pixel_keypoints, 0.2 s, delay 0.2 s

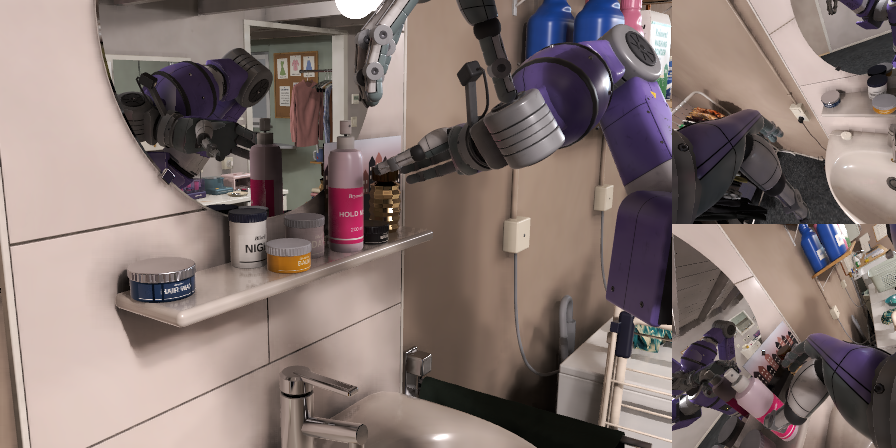R 82 -83 920, -84 29 46, 42 -18 89, 74, tips 15 2 124, 22 91 125, 4 91 125, -13 91 122. L 86 -112 557, 1 98 20, 99 -3 12, 96, tips 15 12 123, 21 -106 124, 4 -106 125, -13 -107 122. Camera 1436, -1 -98 -20

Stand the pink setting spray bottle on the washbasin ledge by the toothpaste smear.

R601388529511437531535425524t500502500i499498500m500499500r500499500 L603105500
